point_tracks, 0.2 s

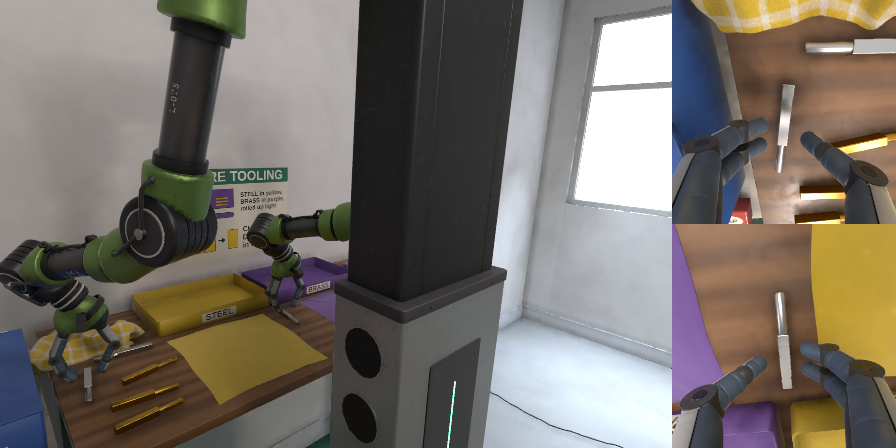R -144 230 1143, -4 98 21, -77 10 -63, 34, tips 0 -26 146, 12 25 147, -12 25 147. L -498 289 796, -4 98 21, 84 -8 53, 33, tips 0 26 145, 12 -25 146, -12 -25 146. Base. Camera 1344, 4 -98 -21
0: (285.4, 263.1, 1.118)
1: (292.8, 301.0, 1.160)
2: (276.6, 305.3, 1.126)
3: (0.000, -0.026, 0.146)
4: (0.012, 0.025, 0.147)
5: (-0.012, 0.025, 0.147)
10: (80.2, 311.8, 0.771)
11: (101.2, 364.3, 0.810)
12: (69.8, 371.5, 0.781)
13: (0.000, 0.026, 0.145)
14: (0.012, -0.025, 0.146)
15: (-0.012, -0.025, 0.146)
base: (0.000, 0.000, 0.000)

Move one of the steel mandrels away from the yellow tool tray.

0: (285.4, 264.0, 1.119)
1: (292.8, 301.8, 1.161)
2: (276.6, 306.1, 1.127)
3: (0.000, -0.027, 0.146)
10: (80.4, 313.1, 0.772)
11: (101.4, 365.4, 0.811)
12: (70.0, 372.7, 0.782)
14: (0.012, -0.025, 0.147)
15: (-0.012, -0.025, 0.147)
